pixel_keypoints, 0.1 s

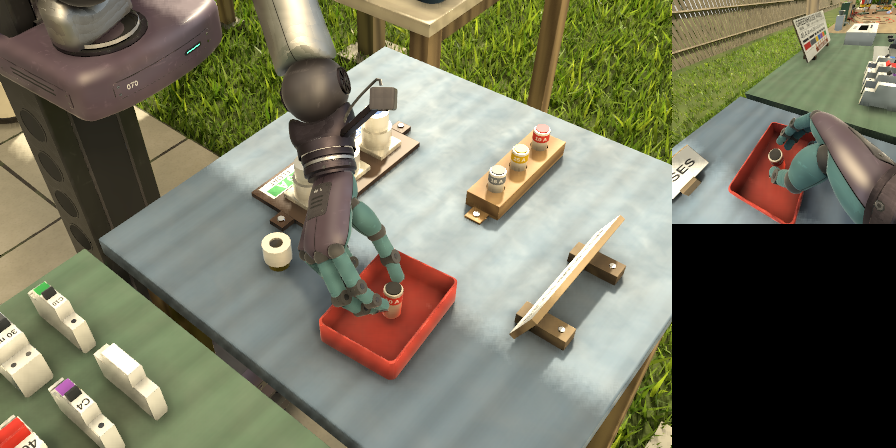R 53 70 787, 60 75 28, -49 62 -61, 33, tips 15 23 125, 23 71 125, 7 71 126, -10 41 62, -21 39 58. Camera 659, -5 -71 -71

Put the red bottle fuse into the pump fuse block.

R482464495556566493537609497t500500500i500500500m500500500r500500502l500500501
